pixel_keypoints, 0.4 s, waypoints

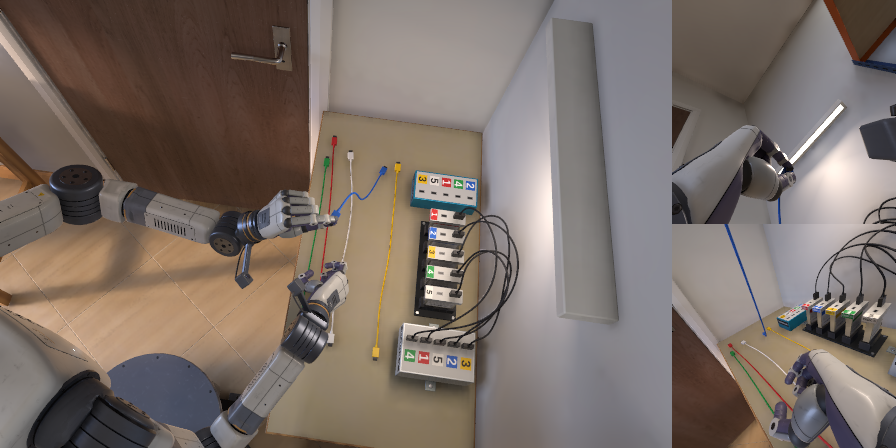R -42 100 1160, -37 -36 85, 90 -35 25, 15, tips 17 26 107, 17 68 108, 6 43 74, -10 40 66, -21 39 60. L -12 -8 943, 100 -5 8, -6 30 95, 0, tips 16 -38 124, 18 -56 126, 7 -45 62, -10 -43 56, -22 -42 51. Base. Camera 2000, 4 -40 -91

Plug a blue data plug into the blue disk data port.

R500602500473569499489559501t500500499i500500500m500501499r500500499l500500500 L424454435494464411492455412t504478491i502523490m500500501r500500500l500500500 B500500500
